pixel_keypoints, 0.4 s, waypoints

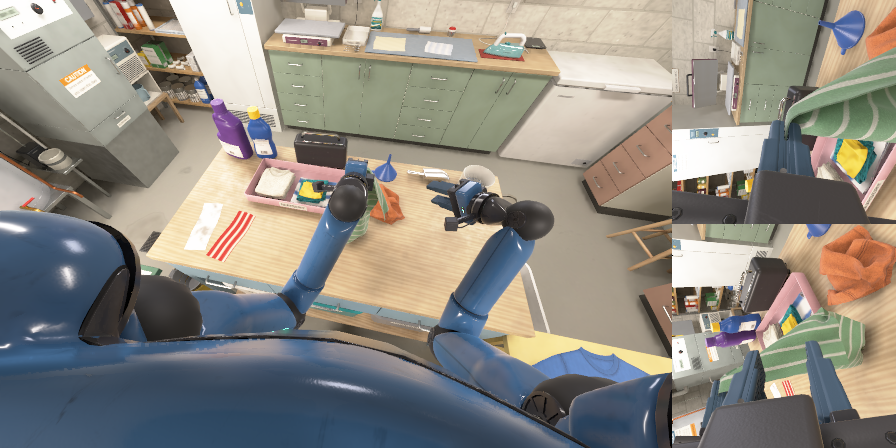R 272 -85 611, -38 -35 85, 47 72 51, 38. L 66 -160 637, 19 -53 82, -7 83 55, 2. Base. Camera 851, 0 -53 -85

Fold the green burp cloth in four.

R644482470599446470605474479 L522431478523409478523402485 B500500500
